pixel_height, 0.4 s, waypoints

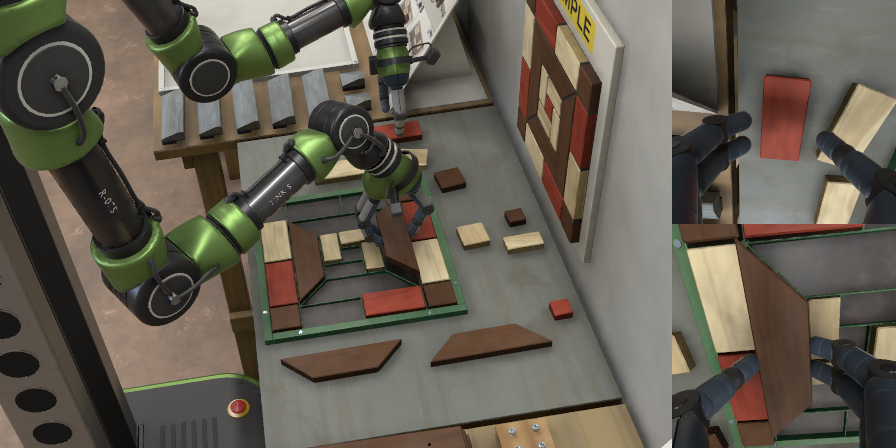R 13 1058 1077, 0 100 0, -99 0 -14, 40, tips 0 -29 145, 12 28 146, -12 28 147. L 28 1058 1377, 0 100 0, 14 0 -99, 55, tips 0 37 145, 12 -35 147, -12 -35 146. Base. Camera 1107, -5 69 72, 100 8 0

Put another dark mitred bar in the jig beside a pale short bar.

R393234039500501500485t500510498i500491498m500493498 L394127019500500500501t500500500i500500500m500500500 B500500500
